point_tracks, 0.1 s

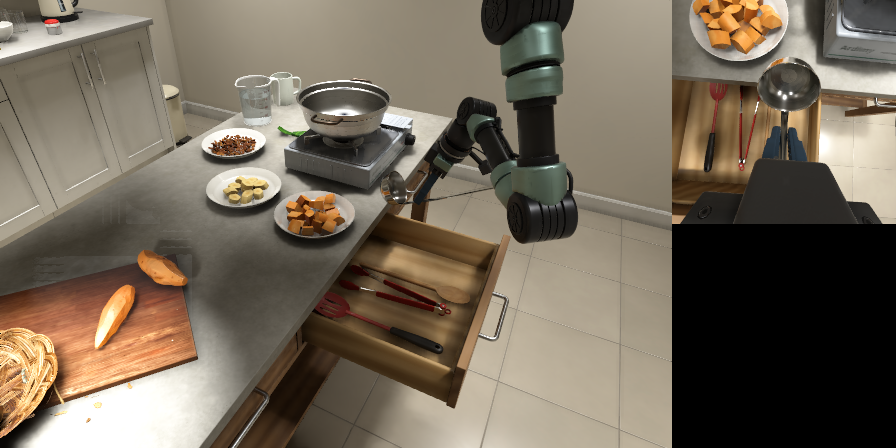R 201 -64 1065, -33 65 69, 46 -52 71, 11. Camera 813, 0 -80 -60
0: (444.7, 158.5, 0.983)
1: (417.4, 199.2, 1.054)
2: (421.6, 193.0, 1.076)

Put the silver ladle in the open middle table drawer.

0: (452.7, 162.5, 0.987)
1: (426.5, 202.0, 1.063)
2: (429.2, 198.0, 1.077)
